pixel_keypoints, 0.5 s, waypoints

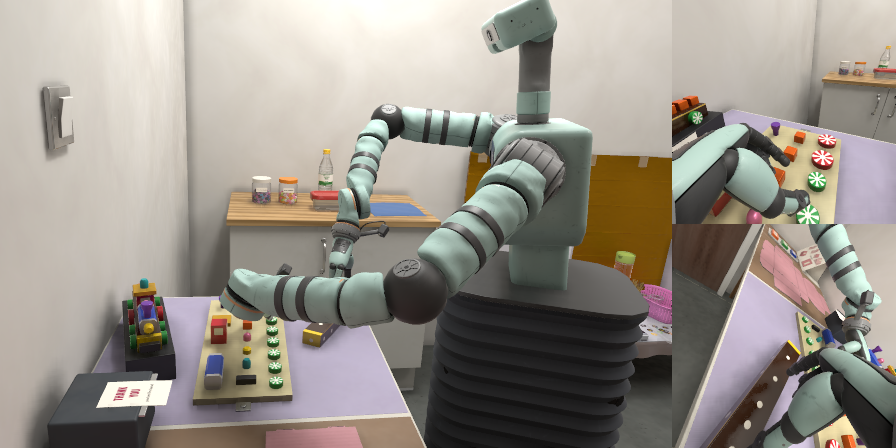R 8 148 1147, -5 96 29, -38 25 -89, 60, tips 13 -10 103, 12 88 104, 6 36 62. L -154 180 1039, 36 54 76, 80 23 -55, 20, tips 13 -17 104, 13 -62 105, 5 -37 63. Base. Camera 517, 5 -96 -27

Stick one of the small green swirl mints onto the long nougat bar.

R506522500510588502496609497t500499499i500500500m500501499 L394590500433635499417624502t500500500i500499500m500500500 B500500500
